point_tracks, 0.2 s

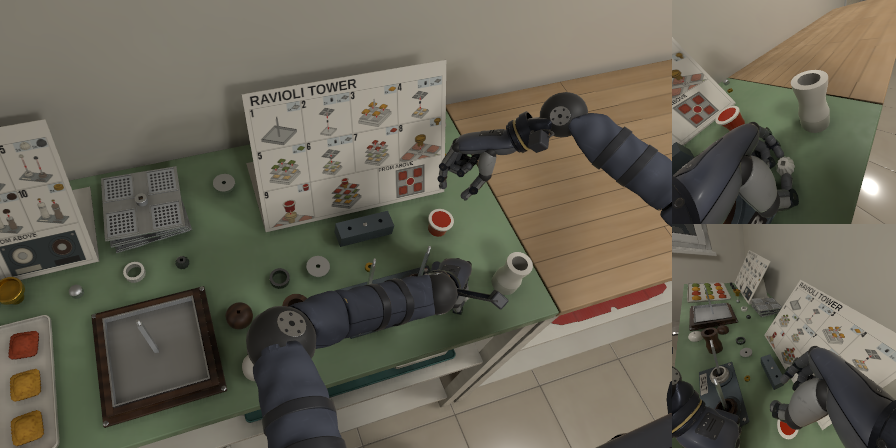R 222 -67 1007, -29 79 54, -87 -45 20, 16, tips 15 25 124, 15 69 126, 6 43 74, -10 40 66, -21 39 59. L 262 148 1125, 24 58 78, -29 81 -51, 13, tips 17 -26 106, 18 -65 108, 6 -43 74, -10 -40 66, -21 -39 60. Base. Camera 1015, 7 -52 -85
0: (482.5, 129.8, 0.942)
1: (463.1, 191.0, 1.003)
2: (445.6, 182.6, 1.010)
3: (0.015, 0.025, 0.124)
4: (0.015, 0.069, 0.126)
5: (0.006, 0.043, 0.074)
6: (-0.010, 0.040, 0.066)
7: (-0.021, 0.039, 0.059)
10: (457.2, 264.3, 1.031)
11: (459.8, 301.6, 1.116)
12: (462.6, 287.5, 1.133)
13: (0.017, -0.026, 0.106)
14: (0.018, -0.065, 0.108)
15: (0.006, -0.043, 0.074)
16: (-0.010, -0.040, 0.066)
17: (-0.021, -0.039, 0.060)
base: (0.000, 0.000, 0.000)

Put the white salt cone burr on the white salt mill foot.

0: (482.5, 129.7, 0.942)
1: (462.9, 190.9, 1.003)
2: (445.8, 182.6, 1.010)
4: (0.015, 0.068, 0.126)
10: (457.9, 262.8, 1.025)
11: (460.7, 299.5, 1.111)
12: (463.1, 287.2, 1.125)
13: (0.017, -0.029, 0.105)
14: (0.017, -0.062, 0.106)
15: (0.006, -0.043, 0.071)
16: (-0.010, -0.040, 0.063)
17: (-0.021, -0.039, 0.057)
